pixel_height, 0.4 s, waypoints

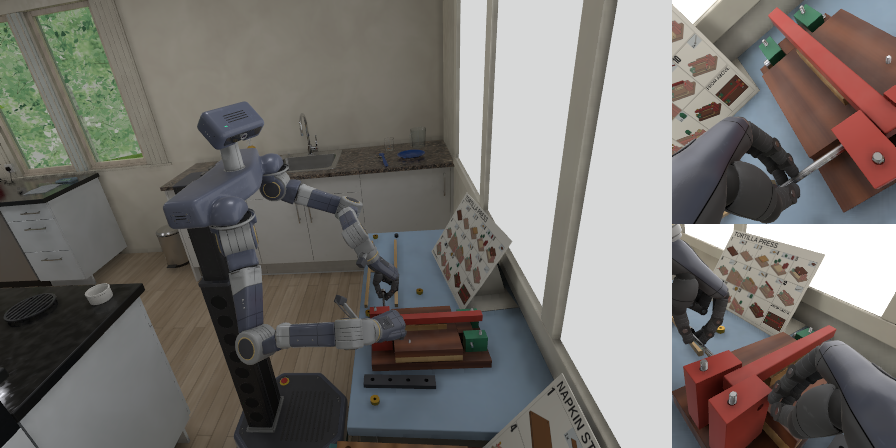R 53 762 839, 4 87 50, 90 -25 36, 0, tips 15 42 124, 23 51 125, 6 50 125, -10 41 60, -21 40 54. L 61 776 1024, -18 98 -1, -98 -18 10, 3, tips 16 -35 124, 23 -54 125, 7 -53 125, -10 -43 56, -22 -42 51. Base. Camera 887, -6 43 90, 99 13 0

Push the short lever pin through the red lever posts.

R388330124500500500500t500503499i499497499m499499500r500500500l500500500 L384298111499501500497t501486495i499506498m499506497r500500500l501501501 B500500500
